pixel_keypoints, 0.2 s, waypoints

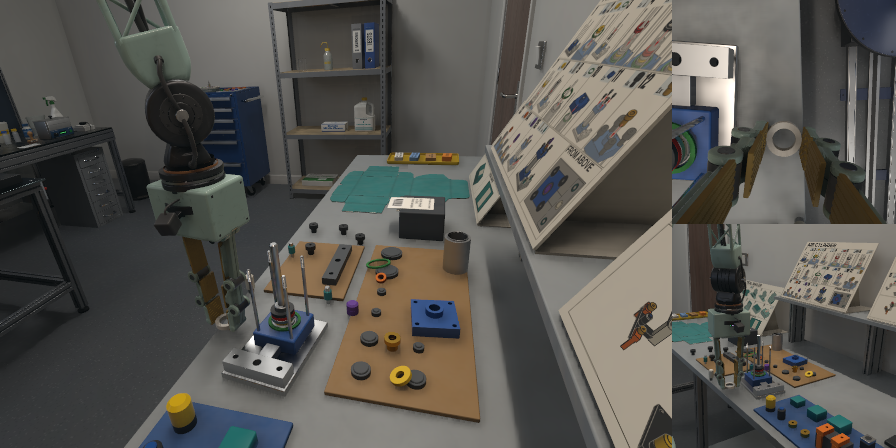R -194 152 663, 6 91 42, -90 -13 41, 37. Camera 1248, -5 -91 -42

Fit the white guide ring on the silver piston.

R374533495398628499377619493
